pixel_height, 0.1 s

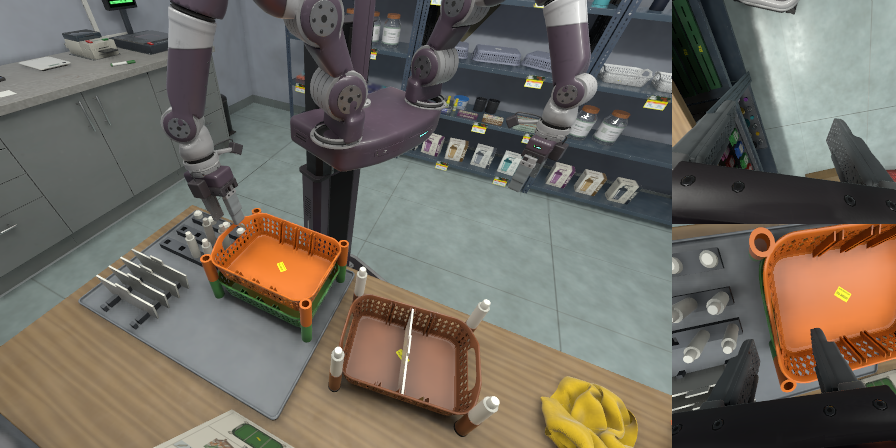R -234 477 530, 20 98 -9, 90 -21 -39, 54. L 519 427 662, 0 100 0, 74 0 67, 94. Base. Camera 680, 3 68 73, 100 -5 0

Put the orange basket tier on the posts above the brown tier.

R224219188500504502500 L523178253500500500500 B500500500
